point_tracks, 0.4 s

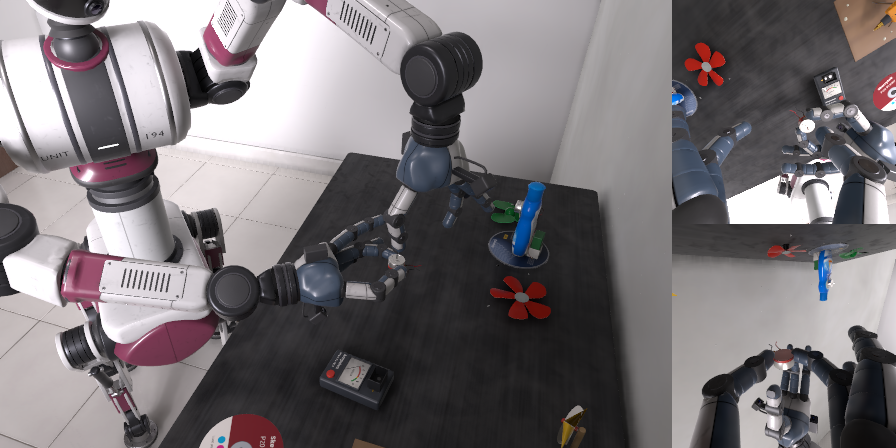R 84 59 758, 97 -16 20, -26 -58 77, 16, tips 0 -19 143, 23 78 145, 0 15 146, -23 78 145. L 127 8 732, 2 80 60, -83 35 -44, 75, tips 0 47 145, 23 -102 129, 0 -46 147, -23 -102 129. Camera 686, -1 -79 -61
0: (312.8, 278.0, 0.734)
1: (396.3, 271.2, 0.744)
2: (387.8, 255.4, 0.772)
3: (0.000, -0.019, 0.143)
4: (0.023, 0.078, 0.145)
5: (0.000, 0.015, 0.146)
6: (-0.023, 0.078, 0.145)
10: (431.4, 154.2, 0.660)
11: (398.0, 240.5, 0.711)
12: (448.4, 216.8, 0.753)
13: (0.000, 0.047, 0.145)
14: (0.023, -0.102, 0.129)
15: (0.000, -0.046, 0.147)
16: (-0.023, -0.102, 0.129)

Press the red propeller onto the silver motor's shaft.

0: (313.1, 278.4, 0.734)
1: (394.8, 268.3, 0.750)
2: (389.8, 259.0, 0.767)
3: (0.000, 0.021, 0.116)
5: (0.000, -0.040, 0.095)
10: (498.3, 141.9, 0.681)
11: (468.3, 231.1, 0.724)
12: (505.8, 202.0, 0.777)
13: (0.000, 0.049, 0.145)
15: (0.000, -0.048, 0.147)
